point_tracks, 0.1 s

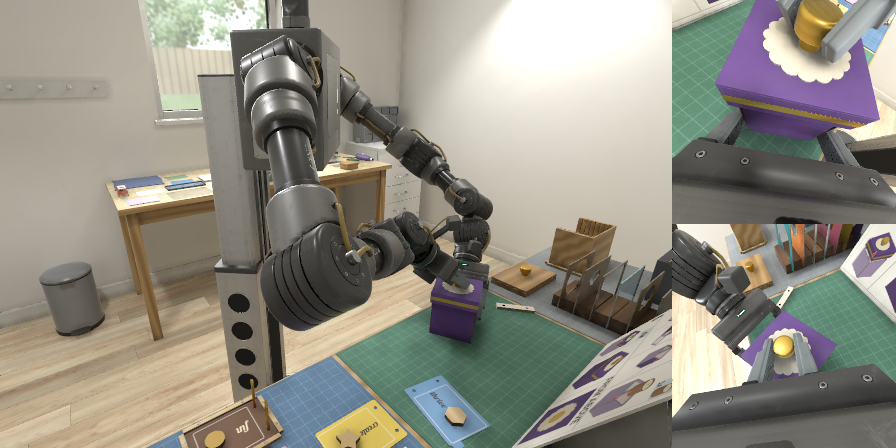R 270 122 797, 71 48 51, 41 32 -86, 26. L 286 202 861, -33 85 -42, -90 -15 42, 91. Base. Camera 524, -1 -94 -35
0: (426.2, 254.4, 0.735)
1: (450.6, 273.7, 0.816)
2: (465.2, 283.1, 0.777)
10: (464.7, 263.0, 0.911)
11: (431.9, 302.4, 0.884)
12: (480.1, 313.9, 0.838)
base: (0.000, 0.000, 0.000)

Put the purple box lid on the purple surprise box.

0: (425.6, 257.3, 0.737)
1: (454.0, 278.8, 0.807)
2: (460.3, 283.0, 0.790)
10: (464.7, 262.9, 0.911)
11: (432.4, 302.4, 0.884)
12: (479.6, 313.7, 0.838)
